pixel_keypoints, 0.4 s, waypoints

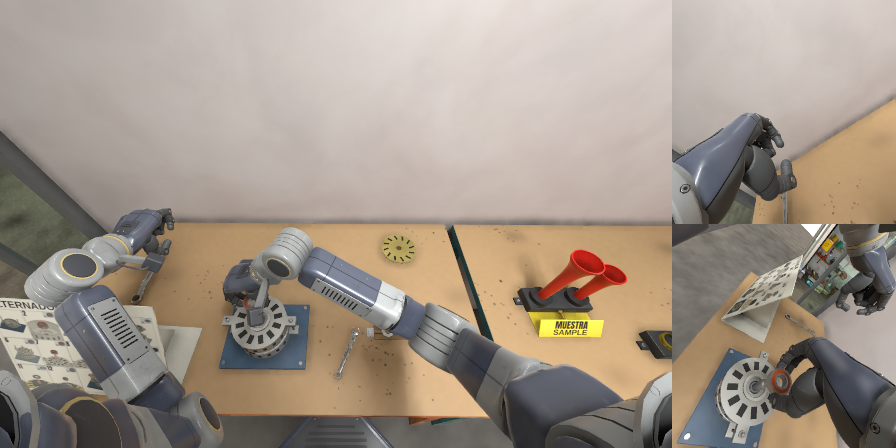R -194 177 613, 0 64 76, -98 -15 13, 35, tips 15 20 124, 24 70 125, 6 70 125, -10 43 56, -22 42 51. L -388 29 630, -1 28 96, 0 96 -28, 10, tips 17 -29 106, 18 -65 108, 6 -43 74, -10 -40 66, -21 -39 59. Base. Head 0 50. Camera 810, 0 -64 -77

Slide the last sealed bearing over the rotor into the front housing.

R399584522422623521406618517t501515497i499493499m500494498r500500500l500500500 L299495500335524501336509498i500500500m500500501r500500500l500500501 B500500500
